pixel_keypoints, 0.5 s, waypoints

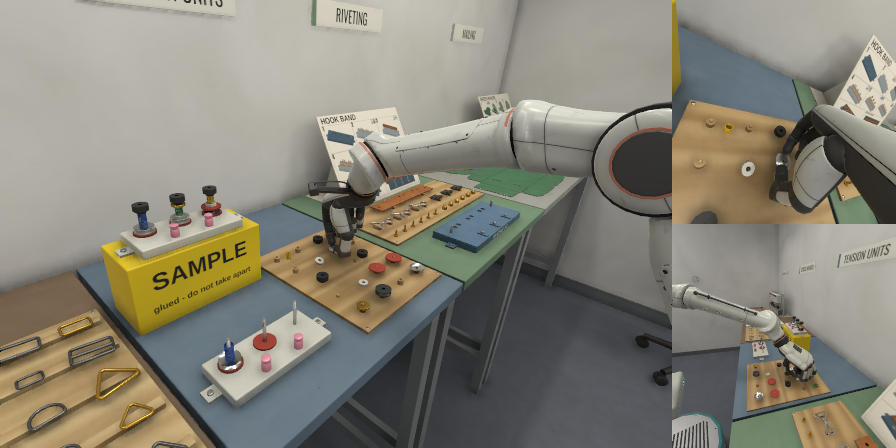R -1 62 898, -5 91 42, -31 -41 86, 11, tips 24 42 154, 25 87 156, 9 61 101, -14 57 90, -30 56 81. Camera 441, 5 -91 -42

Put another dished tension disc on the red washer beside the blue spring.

R500443458499519465496514455t500503500i500497500m500501494r499501495l500501496
